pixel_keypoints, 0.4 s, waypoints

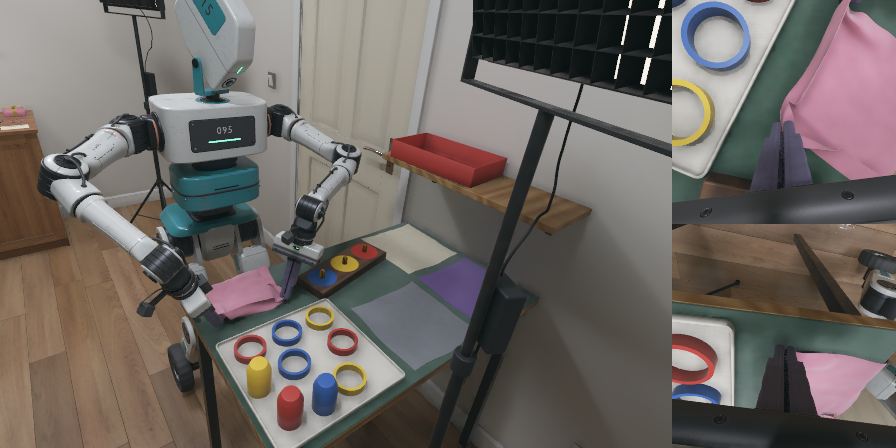R -302 243 964, 18 63 76, -63 -52 58, 2. L -141 195 1077, -28 91 31, -93 -34 16, 3. Base. Camera 723, 8 -87 -48

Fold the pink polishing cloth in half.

R362618485385654488382649484 L464554486449606487459613486 B500500500
